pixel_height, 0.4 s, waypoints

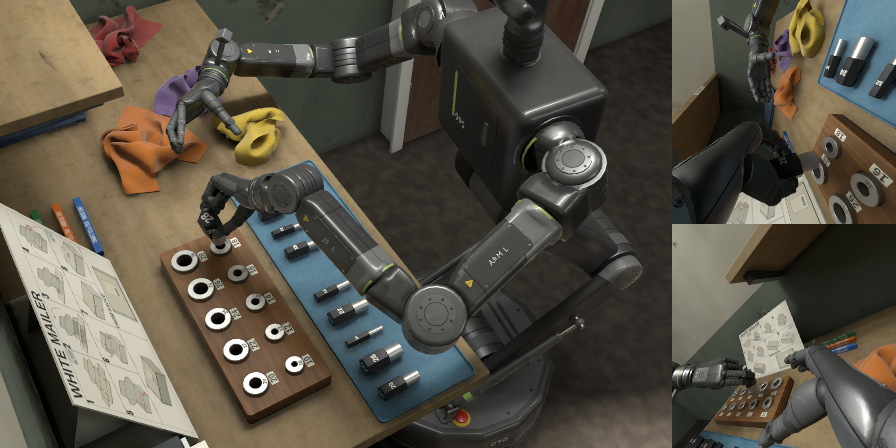R -218 1081 1140, 42 22 -88, -88 -14 -45, 96, tips 15 -12 123, 21 106 124, 4 106 125, -13 107 122, -28 104 102. L -186 1095 928, -61 76 -23, 40 4 -91, 28, tips 16 -25 124, 23 -67 125, 6 -69 125, -10 -43 56, -22 -42 51. Base. Camera 1227, 2 76 65, 100 -3 0

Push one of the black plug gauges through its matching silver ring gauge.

R207135146 L187233109481497527485t502472491i498514496m499514495r500500500l500500500 B500500500
